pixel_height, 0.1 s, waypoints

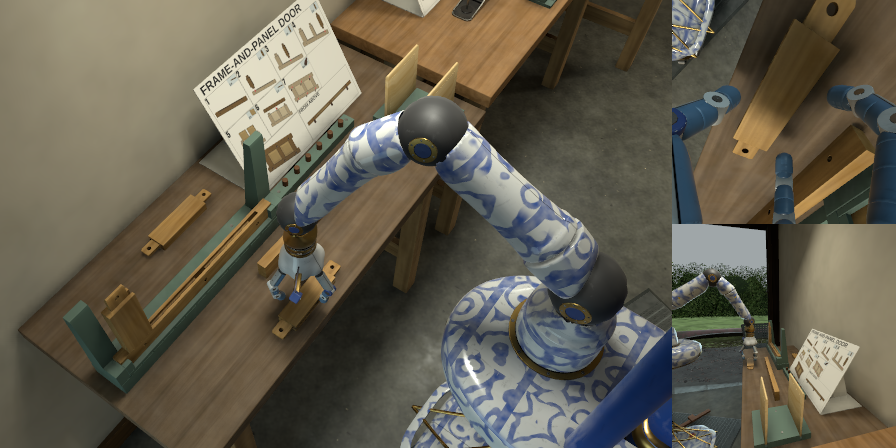R -61 1186 672, 0 100 0, -82 0 57, 81, tips 0 -49 146, 42 24 146, -42 24 147. Base. Camera 1242, 0 82 57, 100 0 0

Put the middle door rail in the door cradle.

R303284056500500500501t500501500i500500500m500500500
